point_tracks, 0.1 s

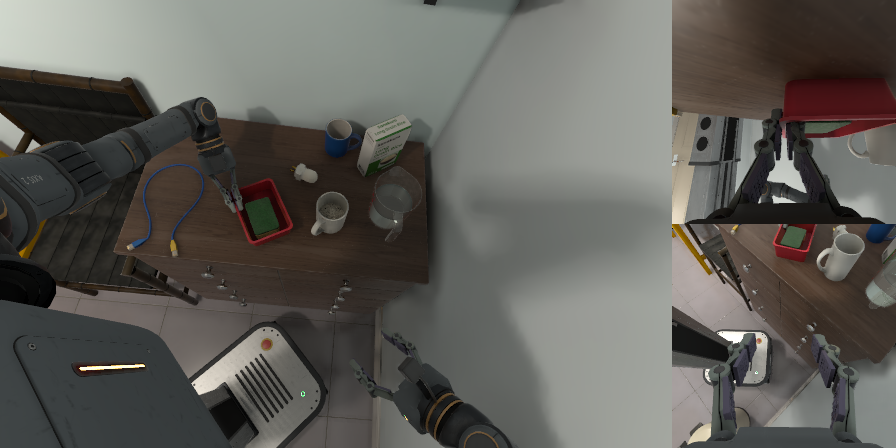R 69 231 573, -53 -24 82, 75 -58 32, 68. L -260 -51 824, 24 87 43, 90 -37 24, 3. Camera 797, 9 -38 -92
0: (423.3, 396.4, 0.475)
1: (355.2, 368.7, 0.559)
2: (390.2, 334.2, 0.587)
10: (216.1, 159.0, 0.772)
11: (239.1, 201.8, 0.826)
12: (230.3, 204.9, 0.821)

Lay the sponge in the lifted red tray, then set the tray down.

0: (423.3, 396.5, 0.475)
1: (355.2, 368.7, 0.559)
2: (390.2, 334.2, 0.587)
10: (216.4, 159.3, 0.773)
11: (241.1, 201.5, 0.827)
12: (228.6, 206.0, 0.819)
